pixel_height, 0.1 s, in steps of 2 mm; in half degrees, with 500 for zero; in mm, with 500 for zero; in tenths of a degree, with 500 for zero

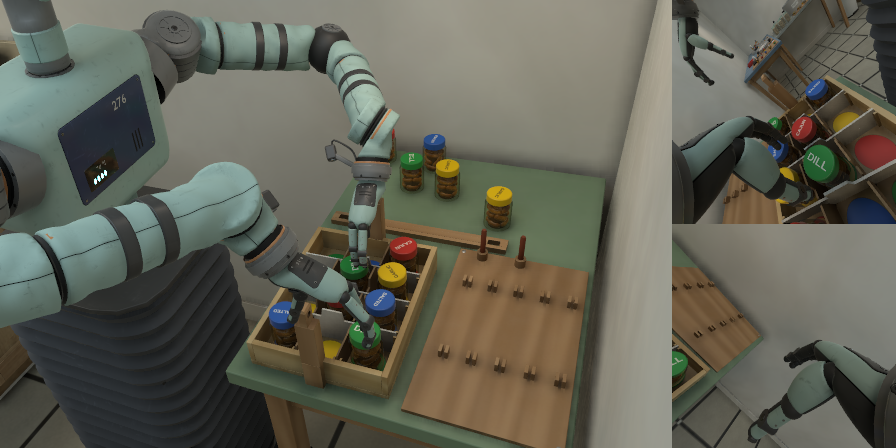R -58 555 504, 0 100 0, 93 1 -37, 81, tips 13 -10 103, 18 89 104, 3 90 105. L -16 673 785, 0 100 0, 19 0 98, 62, tips 12 -2 105, 18 -76 105, 3 -77 106. Base. Camera 1624, -6 62 78, 100 9 0

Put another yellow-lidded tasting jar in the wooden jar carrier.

R329325534 L386233475500484500501i500500500m500500500 B500500500
